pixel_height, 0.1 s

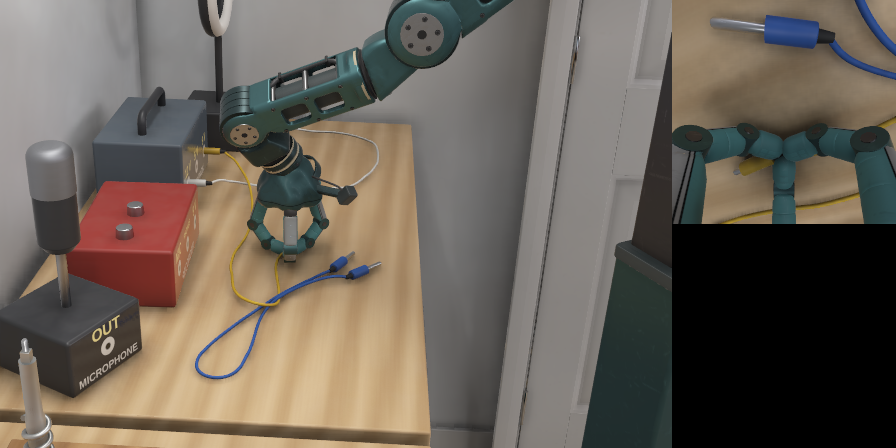R -50 653 1215, 0 100 0, -82 0 -57, 3, tips 0 -10 134, 7 4 133, -10 6 135. Base. Camera 649, 1 44 90, 100 -3 0

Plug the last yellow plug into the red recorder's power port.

R288255000500500500497t500506497i493496495m510494494 B500500500
